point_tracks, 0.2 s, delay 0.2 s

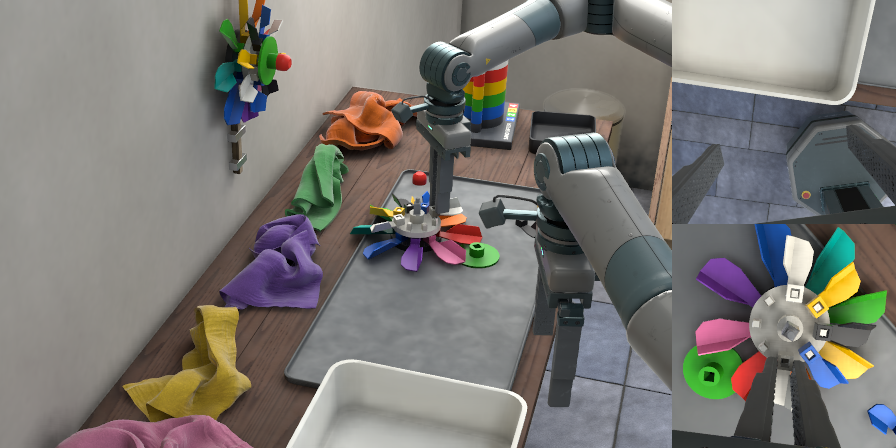R 184 -38 1989, 0 86 51, -32 -48 82, 15. L 258 162 1342, 0 86 51, 3 -51 86, 128. Camera 1048, 0 -86 -51
0: (441.6, 140.9, 1.928)
1: (442.4, 206.2, 1.975)
2: (434.6, 197.0, 2.003)
10: (560.3, 274.3, 1.282)
11: (542.0, 322.4, 1.406)
12: (559.1, 397.9, 1.278)

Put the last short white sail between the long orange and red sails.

0: (441.4, 144.3, 1.931)
1: (440.5, 207.4, 1.984)
2: (436.1, 202.1, 2.001)
10: (560.6, 274.2, 1.281)
11: (542.2, 322.3, 1.406)
12: (559.3, 397.8, 1.278)
